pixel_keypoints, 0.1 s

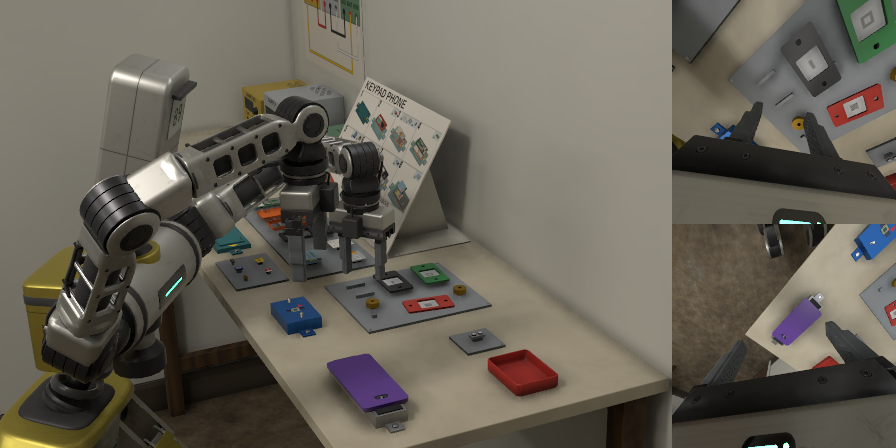R -38 48 1649, 5 93 36, 24 -36 90, 110. L 50 83 2044, 4 93 36, 86 15 -48, 58. Base. Camera 873, -5 -93 -36

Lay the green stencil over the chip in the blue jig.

R468433500 L548465512571558516530554508 B500500500
